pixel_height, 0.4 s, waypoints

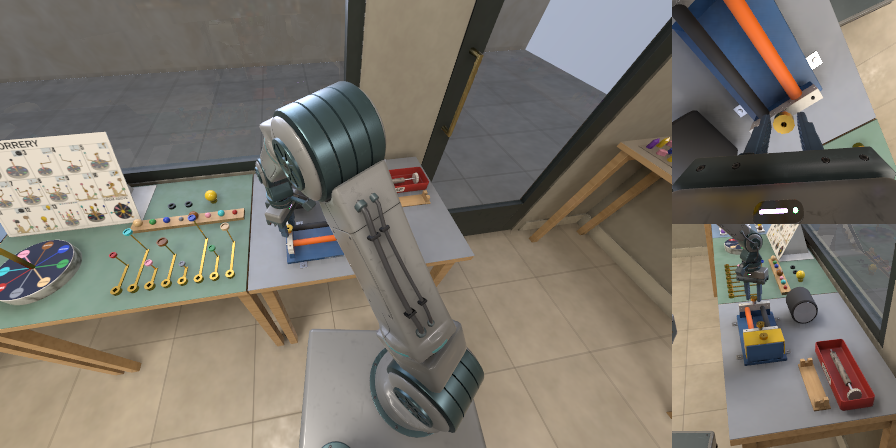R -145 603 460, 0 100 0, -33 0 -94, 34. Base. Camera 696, 0 78 62, 100 0 0

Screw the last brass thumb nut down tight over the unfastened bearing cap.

R287227093499390500502 B500500500
